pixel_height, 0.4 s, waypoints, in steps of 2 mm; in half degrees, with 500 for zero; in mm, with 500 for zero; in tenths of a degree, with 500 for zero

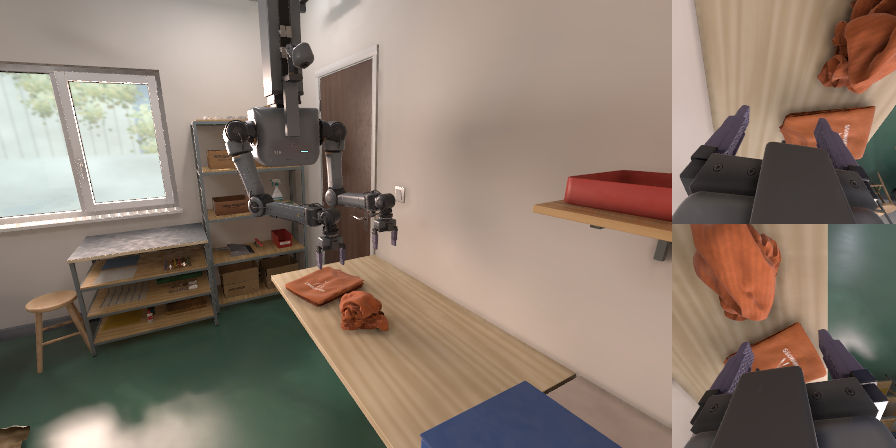R -30 547 1305, 0 100 0, -90 0 -44, 94. L 221 518 1458, 0 100 0, -90 0 -44, 94. Base. Camera 1587, 0 27 96, 100 2 0

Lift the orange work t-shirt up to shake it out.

R333265511500500500500 L384244534
